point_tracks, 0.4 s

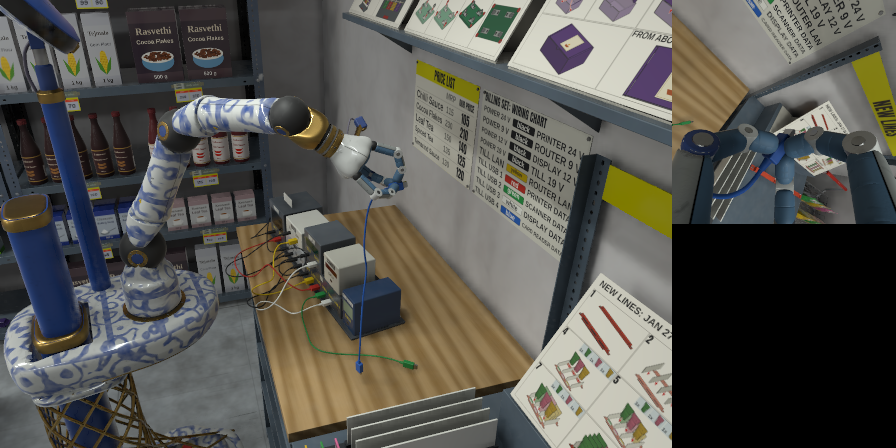R 123 -78 1051, 83 48 29, 31 3 -95, 9, tips 0 -15 133, 8 4 131, -11 7 133. Base. Camera 1790, -2 -89 -46
0: (347.3, 152.3, 1.017)
1: (394.3, 183.9, 1.065)
2: (400.4, 183.3, 1.038)
3: (0.000, -0.015, 0.133)
4: (0.008, 0.004, 0.131)
5: (-0.011, 0.007, 0.133)
base: (0.000, 0.000, 0.000)

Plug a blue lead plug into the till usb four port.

0: (347.2, 152.2, 1.017)
1: (395.1, 183.8, 1.061)
2: (399.4, 183.4, 1.042)
3: (0.000, -0.011, 0.131)
5: (-0.009, 0.003, 0.131)
